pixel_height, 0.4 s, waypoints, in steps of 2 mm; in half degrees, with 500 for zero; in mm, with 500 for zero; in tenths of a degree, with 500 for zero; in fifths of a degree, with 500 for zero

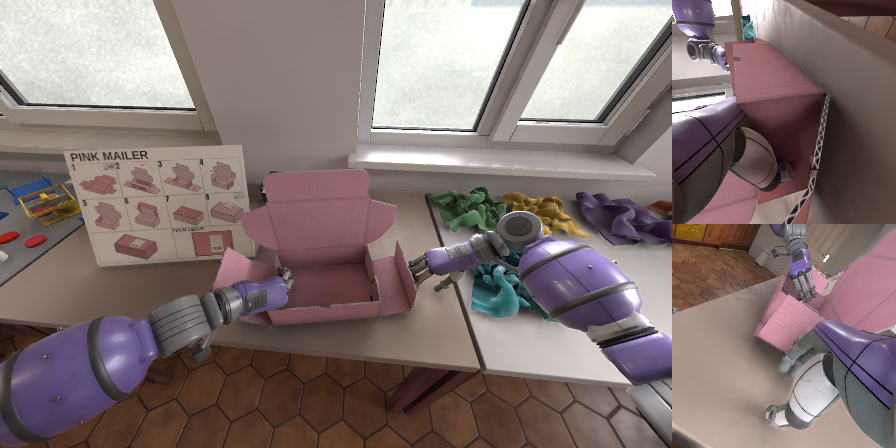R 222 484 296, -19 98 0, -98 -19 1, 44, tips 15 18 124, 21 77 126, 4 76 125, -13 77 122. L -137 470 302, -1 55 83, -100 0 -1, 0, tips 14 -38 123, 20 -50 125, 4 -49 125, -12 -49 121. Base. Head 0 43. Camera 1306, 0 68 73, 100 0 0

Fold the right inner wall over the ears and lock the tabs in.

R417286411500498509499t501500500i500500500m500499500r501500500 L278281415501500500501t504469485i499519490m500510494r500504498 B500500500 E504500
